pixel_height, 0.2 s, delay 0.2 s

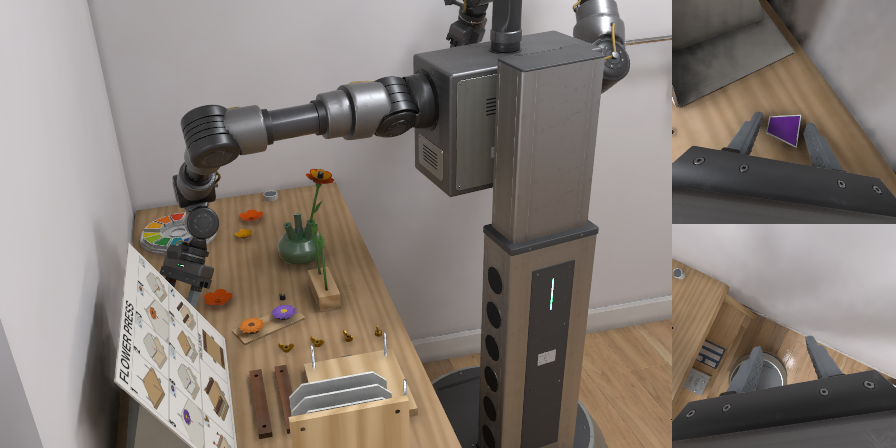R 287 598 2009, -22 92 32, 66 -10 75, 59. L -417 939 1376, -33 80 -51, -84 0 54, 59. Base. Camera 962, -3 47 88, 100 6 0

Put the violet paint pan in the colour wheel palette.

R456059364500500500500 L174313022500500500474
